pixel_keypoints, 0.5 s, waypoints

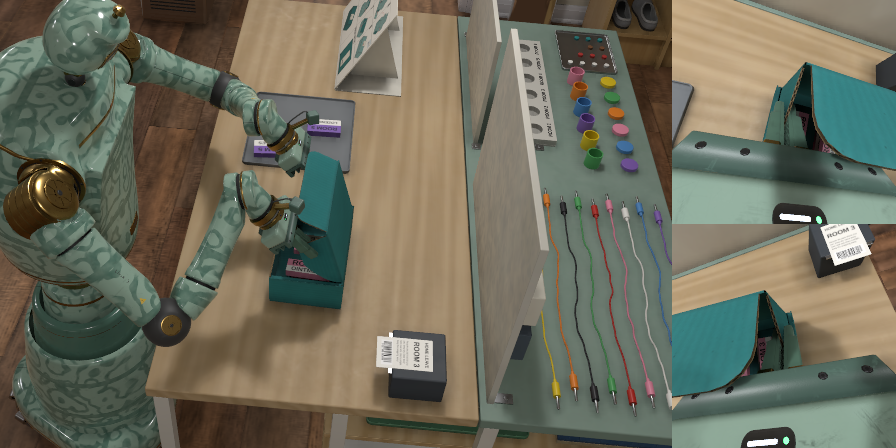R -51 56 1756, 64 57 52, -11 73 -67, 3. L -30 -105 1913, 64 59 50, -7 69 -72, 3. Base. Camera 1476, 6 -69 -72

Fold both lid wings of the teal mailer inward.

R405538548459557521458566523 L421432542471455521471449518 B500500500
